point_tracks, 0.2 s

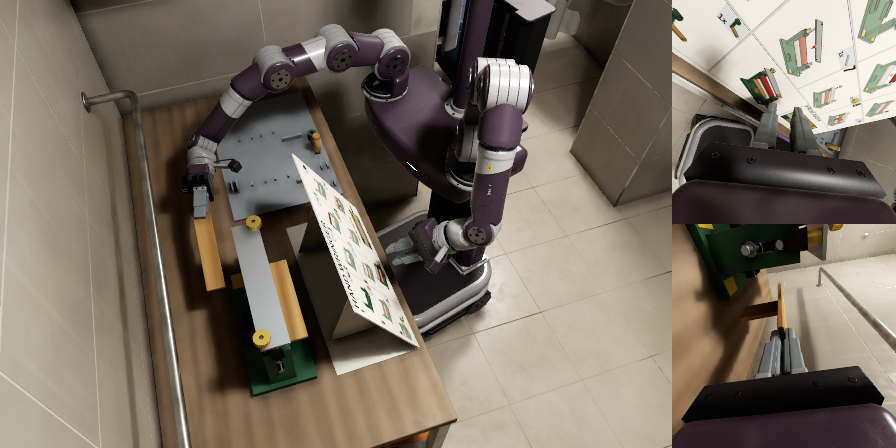R -321 -19 1334, 11 83 -54, 3 -55 -84, 7. L 136 68 1274, -71 28 65, -51 -84 -20, 22. Base. Camera 1170, -3 -60 -80
0: (200.4, 175.1, 1.398)
1: (200.5, 218.2, 1.345)
2: (198.5, 211.9, 1.322)
10: (438.9, 239.3, 1.196)
11: (390.5, 245.2, 1.270)
12: (399.4, 260.5, 1.278)
base: (0.000, 0.000, 0.000)

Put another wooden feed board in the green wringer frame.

0: (204.8, 189.6, 1.368)
1: (204.3, 233.2, 1.310)
2: (202.8, 228.5, 1.293)
10: (439.0, 239.3, 1.196)
11: (390.6, 245.2, 1.270)
12: (399.4, 260.4, 1.278)
